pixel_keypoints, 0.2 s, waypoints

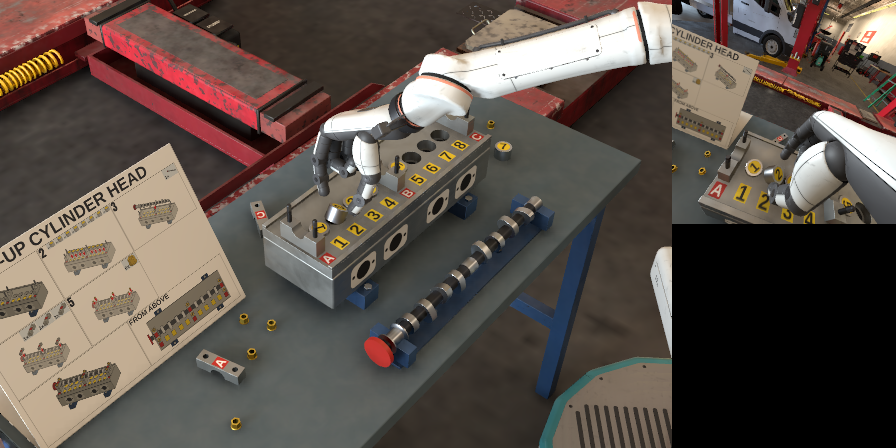R 6 -48 1518, -18 83 53, -71 -48 51, 28, tips 21 32 176, 22 101 178, 9 62 105, -14 57 94, -30 56 85. Base. Camera 1178, 0 -73 -68

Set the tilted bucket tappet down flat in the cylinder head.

R515371507512473507493456505t500504500i500496500m500501500r499500500l500500499 B500500500
